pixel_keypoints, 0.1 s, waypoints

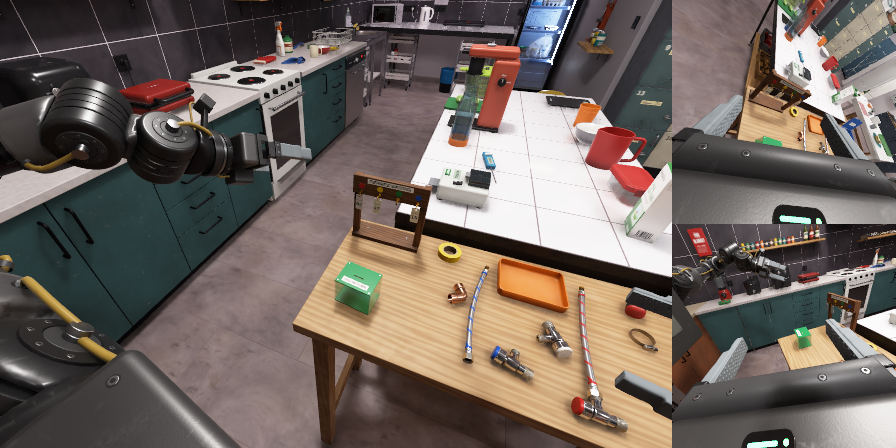R 320 120 323, -78 -34 53, 62 -54 56, 110. L -100 -118 572, 64 -8 76, 76 -6 -65, 110. Camera 615, 0 -78 -63

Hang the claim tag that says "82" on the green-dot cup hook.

R912782499 L429433648497416631455441617
